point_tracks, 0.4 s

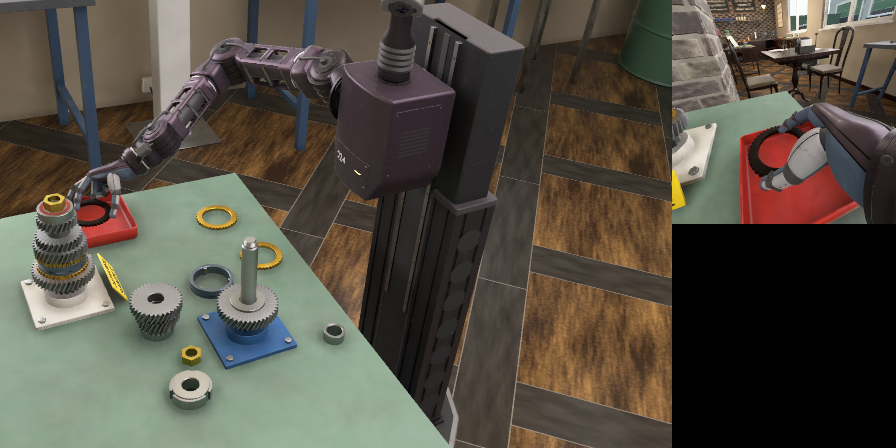R -503 -32 1581, -22 96 -17, -98 -21 5, 71, tips 11 -1 104, 20 71 107, 5 94 104, -8 36 47, -18 35 43. Base. Camera 992, 10 -81 -58
0: (108.5, 153.1, 1.601)
1: (114.0, 212.4, 1.578)
2: (71.8, 203.0, 1.583)
3: (0.011, -0.001, 0.104)
4: (0.020, 0.071, 0.107)
5: (0.005, 0.094, 0.104)
6: (-0.008, 0.036, 0.047)
7: (-0.018, 0.035, 0.043)
base: (0.000, 0.000, 0.000)

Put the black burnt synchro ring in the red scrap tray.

0: (109.6, 167.8, 1.622)
1: (111.6, 225.8, 1.600)
2: (76.7, 217.9, 1.604)
3: (0.011, 0.017, 0.105)
4: (0.019, 0.072, 0.107)
5: (0.005, 0.075, 0.106)
6: (-0.009, 0.035, 0.048)
